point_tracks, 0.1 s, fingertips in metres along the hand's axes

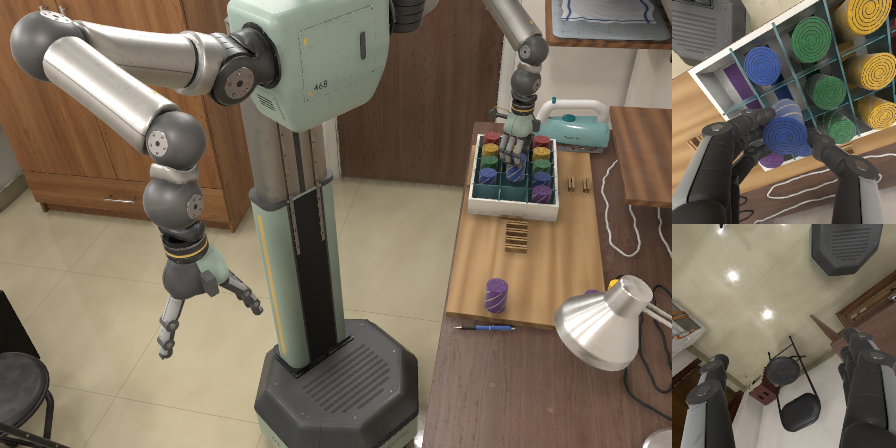R -196 152 954, 7 78 62, 76 -44 47, 126, tips 0 -75 145, 23 74 147, 0 74 147, -23 74 147. L 514 -189 1755, 8 79 61, 70 -48 53, 44, tips 0 32 144, 23 -19 146, 0 -29 146, -23 -18 146. Base. Camera 1880, -7 -79 -61
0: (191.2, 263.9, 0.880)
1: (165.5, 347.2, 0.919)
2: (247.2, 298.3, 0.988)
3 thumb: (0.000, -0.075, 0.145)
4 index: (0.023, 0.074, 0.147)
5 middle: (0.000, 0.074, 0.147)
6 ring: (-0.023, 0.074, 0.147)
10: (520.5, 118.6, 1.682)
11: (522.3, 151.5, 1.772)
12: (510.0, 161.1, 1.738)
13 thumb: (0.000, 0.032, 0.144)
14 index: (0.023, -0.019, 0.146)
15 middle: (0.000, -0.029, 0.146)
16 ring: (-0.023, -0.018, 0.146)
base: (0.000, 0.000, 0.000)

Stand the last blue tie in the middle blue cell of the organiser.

0: (191.4, 264.4, 0.879)
1: (165.6, 347.6, 0.919)
2: (247.4, 298.7, 0.988)
10: (520.8, 119.0, 1.688)
11: (521.1, 152.8, 1.775)
12: (511.8, 160.2, 1.749)
13 thumb: (0.000, 0.017, 0.141)
14 index: (0.023, -0.010, 0.143)
15 middle: (0.000, -0.021, 0.144)
16 ring: (-0.023, -0.010, 0.144)
